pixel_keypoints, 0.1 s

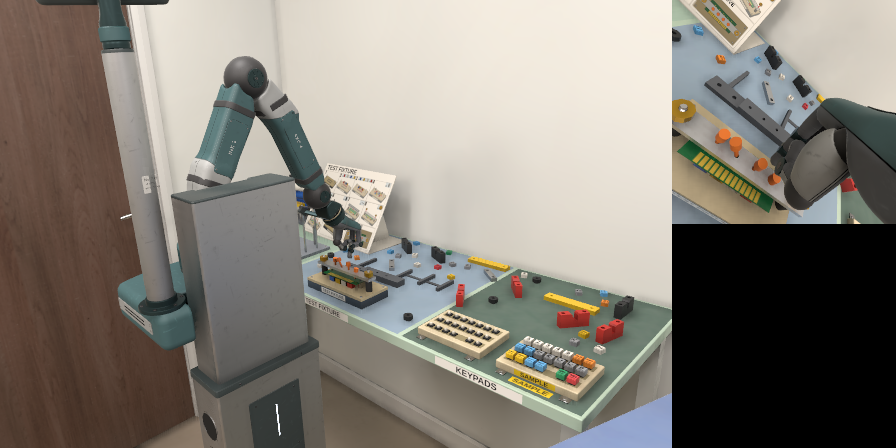R 39 90 1500, 6 95 29, 77 -23 60, 0, tips 21 44 80, 17 49 125, 6 43 74. Base. Camera 1518, -6 -95 -30

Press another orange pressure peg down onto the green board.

R509493505509552505514550505t500500500i500499500m500500500 B500500500
